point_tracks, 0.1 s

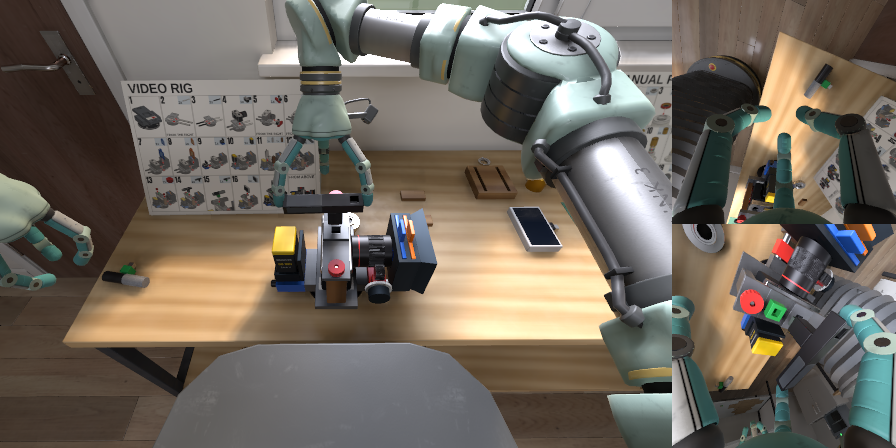R -20 -55 514, 1 90 43, 2 43 -90, 142, tips 0 -101 136, 67 35 146, -67 35 146. L -402 56 449, 0 66 75, -77 -48 42, 34, tips 0 24 146, 21 -13 146, -22 -12 146. Base. Head -1 49. Camera 567, 0 -65 -76
0: (320.8, 113.7, 0.462)
1: (323.6, 175.5, 0.587)
2: (321.7, 209.3, 0.441)
3: (0.000, -0.101, 0.136)
4: (0.067, 0.035, 0.146)
5: (-0.067, 0.035, 0.146)
10: (-12.7, 203.1, 0.359)
11: (50.5, 251.8, 0.461)
12: (64.9, 271.6, 0.438)
13: (0.000, 0.024, 0.146)
14: (0.021, -0.013, 0.146)
15: (-0.022, -0.012, 0.146)
base: (0.000, 0.000, 0.000)
head: (-0.010, 0.853)

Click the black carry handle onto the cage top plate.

0: (323.1, 115.2, 0.473)
1: (324.7, 181.3, 0.589)
2: (322.7, 205.6, 0.441)
3: (0.000, -0.101, 0.135)
4: (0.042, 0.030, 0.149)
5: (-0.042, 0.030, 0.149)
10: (-12.9, 203.2, 0.358)
11: (50.4, 251.9, 0.460)
12: (64.8, 271.7, 0.438)
15: (-0.021, -0.012, 0.146)
